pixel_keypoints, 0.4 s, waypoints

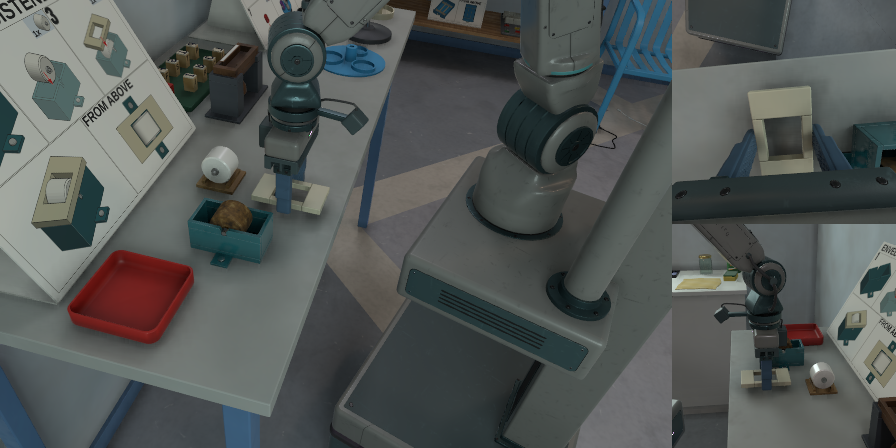R -68 -49 801, -9 75 65, -23 62 -75, 59. Camera 515, 9 -75 -65

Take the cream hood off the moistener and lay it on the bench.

R457354507465428518443487494
